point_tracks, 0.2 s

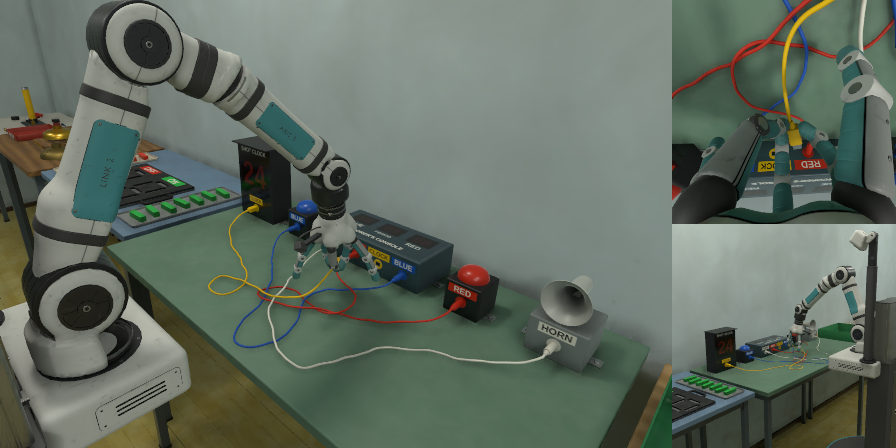R 2 99 1021, 7 82 57, 12 -57 81, 7, tips 0 -2 143, 89 -29 145, 18 17 145, -8 5 146, -89 -29 145. Base. Camera 582, 2 -91 -41
0: (332.0, 223.1, 0.953)
1: (335.1, 269.8, 1.010)
2: (336.5, 262.1, 1.033)
3: (0.000, -0.002, 0.143)
4: (0.089, -0.029, 0.145)
5: (0.018, 0.017, 0.145)
6: (-0.008, 0.005, 0.146)
7: (-0.089, -0.029, 0.145)
base: (0.000, 0.000, 0.000)

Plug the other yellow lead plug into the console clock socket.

0: (341.5, 225.8, 0.955)
1: (344.7, 272.3, 1.011)
2: (347.5, 264.9, 1.032)
3: (0.000, 0.014, 0.131)
5: (0.005, 0.007, 0.137)
6: (0.007, -0.009, 0.133)
